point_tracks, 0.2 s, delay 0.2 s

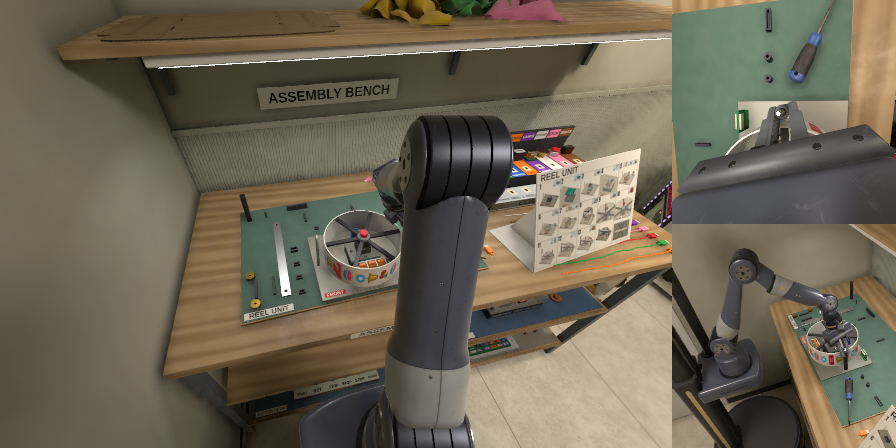R 209 5 803, 37 50 78, 49 61 -62, 16. Base. Camera 688, 0 -72 -70
0: (398.3, 202.0, 0.708)
1: (402.1, 221.0, 0.814)
2: (410.1, 228.6, 0.791)
base: (0.000, 0.000, 0.000)

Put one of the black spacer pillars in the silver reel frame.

0: (398.3, 201.9, 0.708)
1: (400.9, 219.9, 0.817)
2: (411.3, 229.7, 0.787)
